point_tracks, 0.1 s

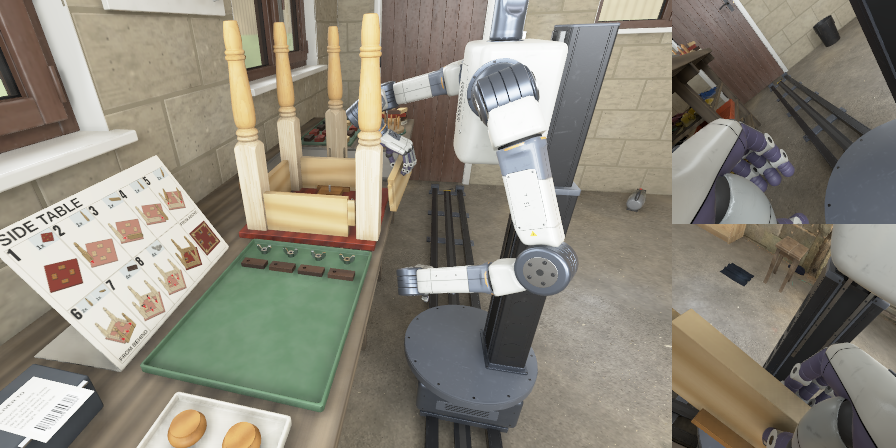R 208 -179 1139, 15 77 62, 96 4 -29, 15, tips 15 31 124, 22 61 126, 4 60 125, -13 59 121, -28 56 109. L 287 211 1116, 22 69 69, -35 71 -61, 34, tips 15 -22 124, 21 -72 126, 4 -71 125, -13 -72 122, -27 -74 109. Base. Camera 1284, -3 -88 -47
0: (398.5, 132.0, 1.065)
1: (394.5, 167.0, 1.144)
2: (405.5, 167.0, 1.134)
3: (0.015, 0.031, 0.124)
4: (0.022, 0.061, 0.126)
5: (0.004, 0.060, 0.125)
6: (-0.013, 0.059, 0.121)
7: (-0.028, 0.056, 0.109)
10: (424.7, 267.2, 1.034)
11: (424.9, 297.7, 1.100)
12: (428.3, 283.4, 1.133)
13: (0.015, -0.022, 0.124)
14: (0.021, -0.072, 0.126)
15: (0.004, -0.071, 0.125)
16: (-0.013, -0.072, 0.122)
17: (-0.027, -0.074, 0.109)
base: (0.000, 0.000, 0.000)

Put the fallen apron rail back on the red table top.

0: (389.1, 133.7, 1.052)
1: (385.2, 171.3, 1.117)
2: (391.6, 171.3, 1.114)
3: (0.016, 0.053, 0.116)
4: (0.020, 0.047, 0.120)
5: (0.004, 0.056, 0.123)
6: (-0.012, 0.056, 0.120)
7: (-0.027, 0.055, 0.109)
10: (424.8, 267.2, 1.034)
11: (424.9, 297.8, 1.100)
12: (428.3, 283.4, 1.133)
16: (-0.013, -0.071, 0.122)
17: (-0.027, -0.073, 0.109)
